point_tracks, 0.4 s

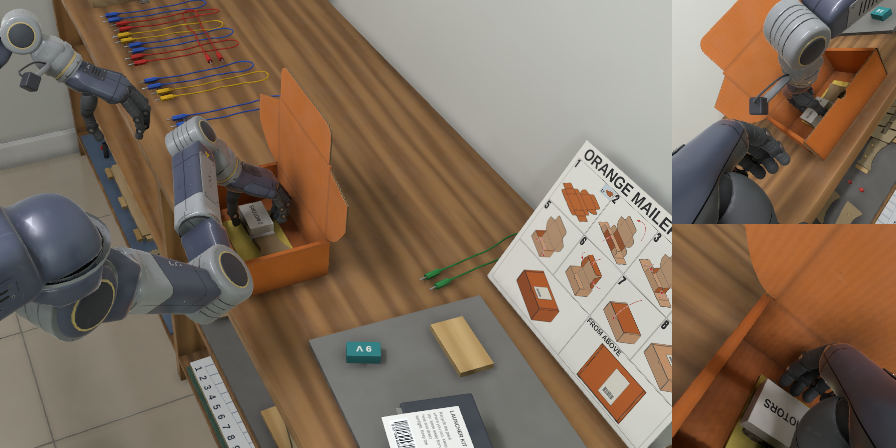R -150 -17 1679, -4 76 65, 91 -24 33, 61, tips 15 9 124, 21 87 125, 4 84 125, -12 84 122, -27 86 110. L -388 -163 1608, 10 75 65, -99 8 6, 57, tips 15 -10 124, 21 -83 125, 4 -82 125, -12 -84 122, -27 -85 109. Base. Camera 1925, 4 -76 -65
0: (253.2, 162.2, 1.601)
1: (234.1, 219.0, 1.665)
2: (275.0, 208.6, 1.692)
3: (0.015, 0.009, 0.124)
4: (0.021, 0.087, 0.125)
5: (0.004, 0.084, 0.125)
6: (-0.012, 0.084, 0.122)
7: (-0.027, 0.086, 0.110)
10: (99.9, 74.0, 1.530)
11: (97.0, 133.5, 1.610)
12: (139.3, 129.7, 1.606)
13: (0.015, -0.010, 0.124)
14: (0.021, -0.083, 0.125)
15: (0.004, -0.082, 0.125)
16: (-0.012, -0.084, 0.122)
17: (-0.027, -0.085, 0.109)
base: (0.000, 0.000, 0.000)

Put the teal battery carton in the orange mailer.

0: (253.2, 159.3, 1.596)
1: (234.3, 216.3, 1.661)
2: (274.7, 206.0, 1.688)
4: (0.021, 0.084, 0.125)
5: (0.004, 0.085, 0.125)
7: (-0.028, 0.087, 0.110)
10: (99.8, 73.9, 1.530)
11: (96.8, 133.5, 1.610)
12: (139.3, 129.7, 1.606)
